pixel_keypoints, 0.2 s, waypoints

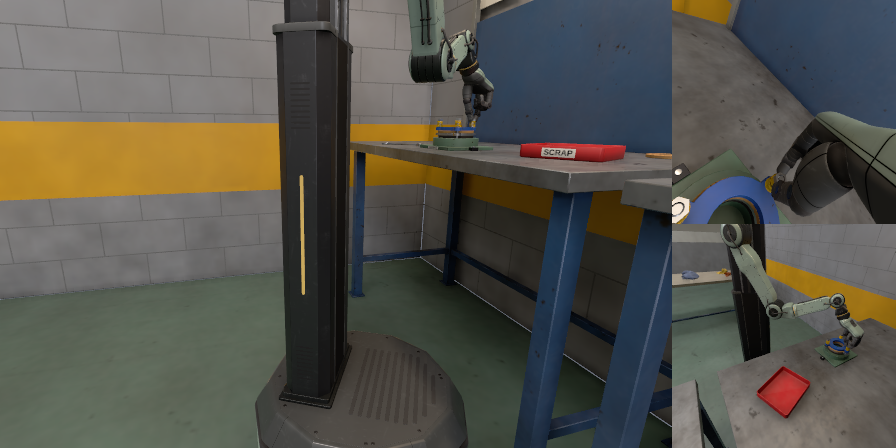R 502 -391 1368, -1 97 25, 84 -13 52, 0, tips 18 43 148, 22 72 150, 8 52 84, -13 49 75. Base. Camera 942, 1 -97 -26

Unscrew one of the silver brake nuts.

R638288500633339496637340505t506536482i506464482m500500496r500500497 B500500500
